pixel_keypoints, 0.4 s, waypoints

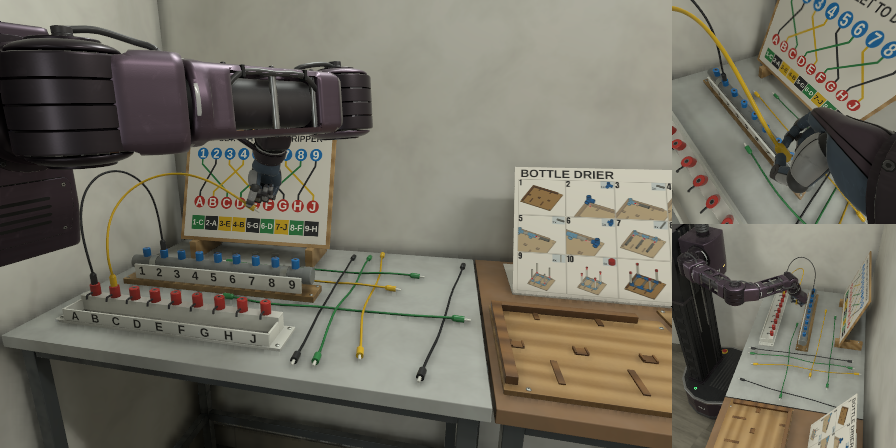R -178 -31 900, -26 97 -1, -10 -1 100, 2, tips 15 28 90, 16 48 92, 6 38 53, -8 36 47, -18 35 43. Base. Camera 420, -1 -96 -27

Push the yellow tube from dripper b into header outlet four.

R427395469409480473411481467t501506497i501494497m500499501r500500500l500500499 B523491523
